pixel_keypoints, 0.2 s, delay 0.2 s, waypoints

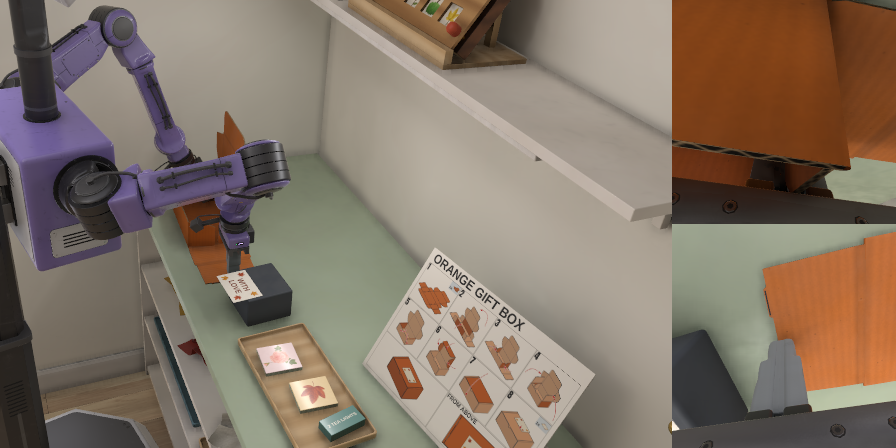R -251 108 1756, -10 82 56, -37 -55 74, 0. L -376 -80 2061, 34 70 63, -37 -52 77, 7. Base. Camera 1874, 9 -84 -53

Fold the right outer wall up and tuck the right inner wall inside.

R401518500402584496399574500 L349416504368461502369465506 B500500500
